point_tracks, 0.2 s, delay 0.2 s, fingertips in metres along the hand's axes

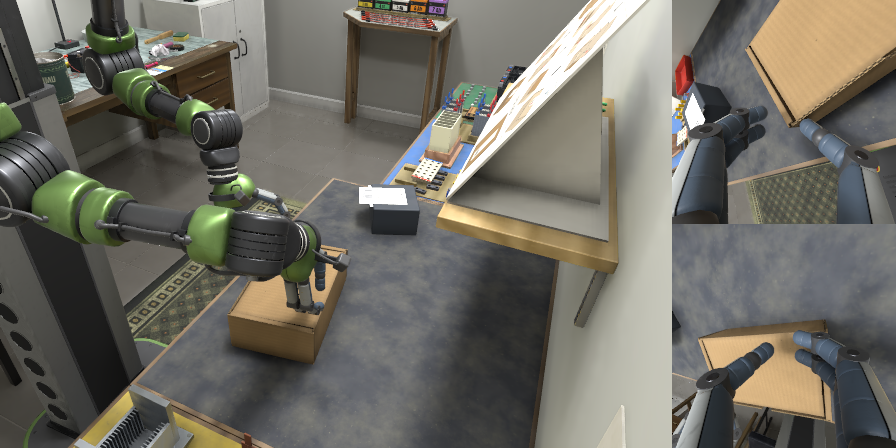R -34 117 822, 20 65 73, -31 75 -59, 21, tips 0 -20 145, 12 18 147, -12 19 147. L -130 13 1020, 66 64 40, -67 74 -7, 36, tips 0 26 146, 12 -26 147, -12 -28 147. Base. Camera 691, 3 -82 -57
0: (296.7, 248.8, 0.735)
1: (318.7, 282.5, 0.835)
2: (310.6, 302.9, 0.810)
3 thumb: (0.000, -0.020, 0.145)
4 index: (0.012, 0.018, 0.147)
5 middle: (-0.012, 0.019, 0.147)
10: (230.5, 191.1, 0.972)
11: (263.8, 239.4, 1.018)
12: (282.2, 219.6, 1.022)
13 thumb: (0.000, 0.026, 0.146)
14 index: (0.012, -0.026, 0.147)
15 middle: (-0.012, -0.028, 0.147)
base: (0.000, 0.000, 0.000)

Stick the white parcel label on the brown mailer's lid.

0: (278.0, 250.5, 0.718)
1: (291.1, 286.2, 0.820)
2: (283.2, 306.7, 0.794)
4 index: (0.012, 0.019, 0.147)
10: (259.0, 172.8, 1.062)
11: (297.8, 209.3, 1.108)
12: (308.8, 195.3, 1.097)
13 thumb: (0.000, 0.016, 0.144)
14 index: (0.012, -0.018, 0.146)
15 middle: (-0.012, -0.020, 0.146)
